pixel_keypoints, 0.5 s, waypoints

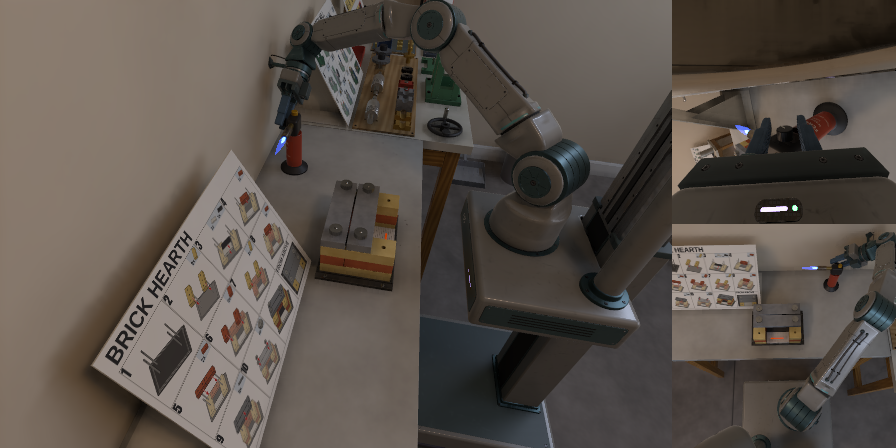R -139 -260 1074, -29 96 -1, 10 5 99, 36. Base. Camera 683, 6 -73 -68

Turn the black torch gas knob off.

R459282500444345509447352492 B500500500
